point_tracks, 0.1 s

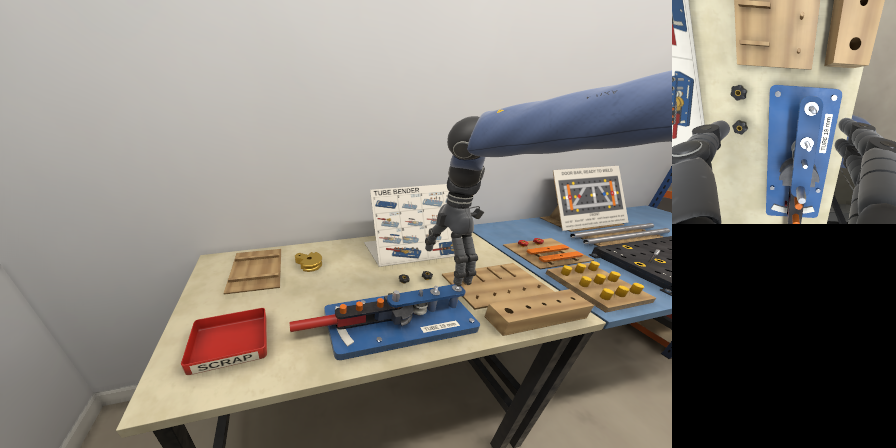R 320 106 736, 0 89 45, 21 44 -87, 144, tips 0 -84 177, 15 82 179, -15 82 179. Base. Camera 584, 0 -90 -44
0: (452.7, 222.7, 0.682)
1: (428.9, 244.8, 0.808)
2: (462.4, 276.8, 0.665)
3: (0.000, -0.084, 0.177)
4: (0.015, 0.082, 0.179)
5: (-0.015, 0.082, 0.179)
base: (0.000, 0.000, 0.000)

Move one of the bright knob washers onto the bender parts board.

0: (454.5, 222.2, 0.677)
1: (431.6, 245.8, 0.796)
2: (462.3, 274.8, 0.666)
3: (0.000, -0.075, 0.176)
4: (0.015, 0.072, 0.178)
5: (-0.015, 0.071, 0.178)
